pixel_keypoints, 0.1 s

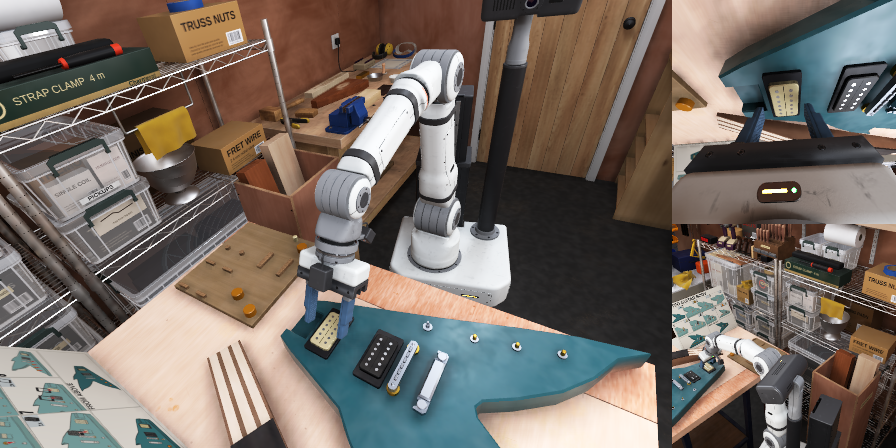R -17 168 582, -12 95 27, 83 25 -50, 57. Base. Camera 561, -13 -78 -61

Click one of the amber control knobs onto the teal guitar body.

R479528514455610518487637514
